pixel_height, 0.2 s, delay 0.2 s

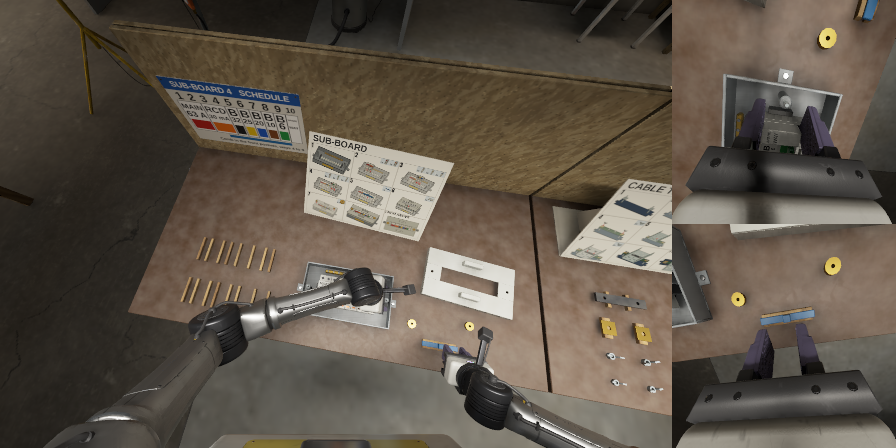R 308 769 -69, 6 93 37, 99 0 -17, 30. L 132 809 77, 41 91 -7, -17 0 -99, 44. Base. Head 0 69. Camera 891, 0 93 36, 100 0 0

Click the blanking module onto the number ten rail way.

R453354121500500500500 L380298070500500500486 B500500500
